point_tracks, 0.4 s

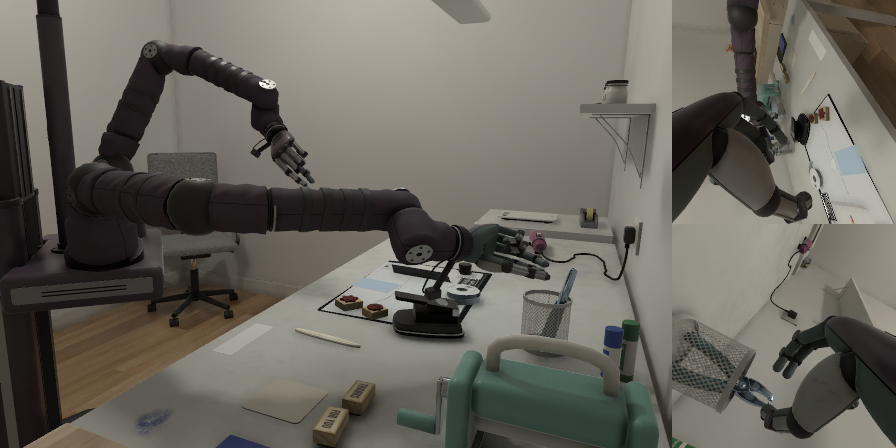R 365 84 898, 92 29 -25, 31 -17 94, 41, tips 15 14 140, 23 70 140, 6 70 141, -9 32 70, -22 32 63. L -77 -113 1312, 69 72 2, 18 -19 96, 41, tips 15 -2 139, 15 -81 141, 7 -35 79, -9 -32 70, -22 -32 62. Camera 398, 1 -98 -19
0: (472.6, 249.5, 0.928)
1: (540.4, 274.4, 0.870)
2: (537.9, 265.7, 0.927)
3: (0.015, 0.014, 0.140)
4: (0.023, 0.070, 0.140)
5: (0.006, 0.070, 0.141)
6: (-0.009, 0.032, 0.070)
7: (-0.022, 0.032, 0.063)
10: (273.9, 146.7, 1.310)
11: (308.3, 178.7, 1.342)
12: (302.9, 181.2, 1.283)
13: (0.015, -0.002, 0.139)
14: (0.015, -0.081, 0.141)
15: (0.007, -0.035, 0.079)
16: (-0.009, -0.032, 0.070)
17: (-0.022, -0.032, 0.062)

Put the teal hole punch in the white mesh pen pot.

0: (448.8, 199.3, 0.924)
1: (511.3, 231.5, 0.865)
2: (510.1, 224.2, 0.933)
3: (0.015, 0.008, 0.140)
4: (0.023, 0.076, 0.140)
5: (0.006, 0.076, 0.141)
7: (-0.022, 0.031, 0.062)
10: (273.9, 146.7, 1.311)
11: (308.4, 178.7, 1.342)
12: (302.9, 181.2, 1.283)
16: (-0.009, -0.032, 0.069)
